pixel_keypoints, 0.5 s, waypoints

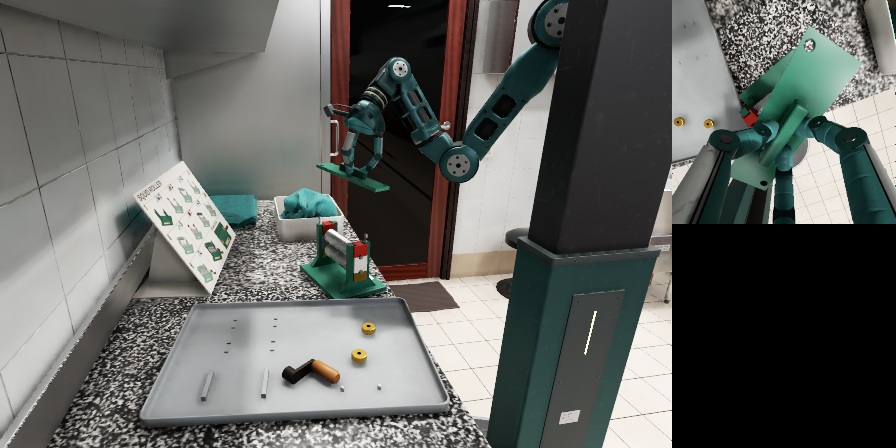R 44 -140 1023, -22 91 36, 65 -15 75, 19, tips 0 -14 155, 17 10 153, -17 10 152. Base. Camera 1358, 1 -94 -33

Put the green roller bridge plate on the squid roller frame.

R508394532502464536510463519t500529482i491494496m507496497 B502500500
